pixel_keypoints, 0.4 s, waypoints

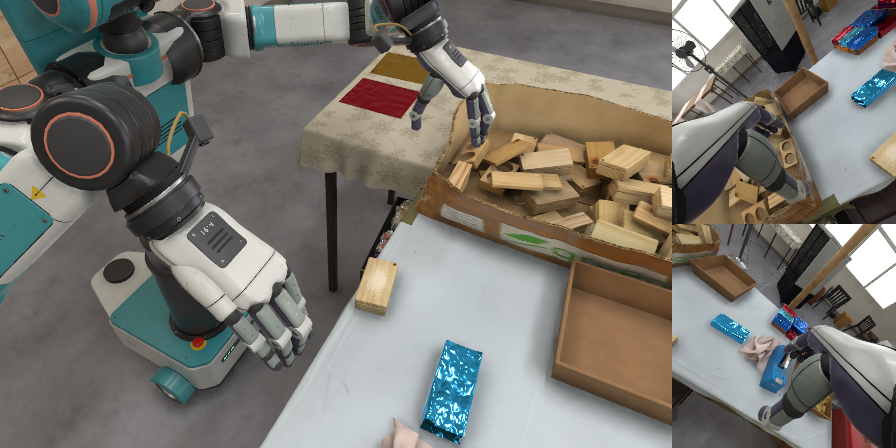R -77 91 456, 1 70 72, 88 33 -33, 86, tips 15 -3 122, 21 98 121, 4 98 123, -12 98 120, -28 97 101. L 178 -151 727, -1 72 69, -88 -34 34, 88, tips 15 2 123, 21 -99 120, 4 -102 123, -12 -102 119, -28 -99 99. Camera 673, -1 -70 -71

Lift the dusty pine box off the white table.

R460466646434562609503602633t500514501i500492502m500494500r500496500l500497501 L650231498593333480659366472t500504499i500499500m500501499r500500500l500500500
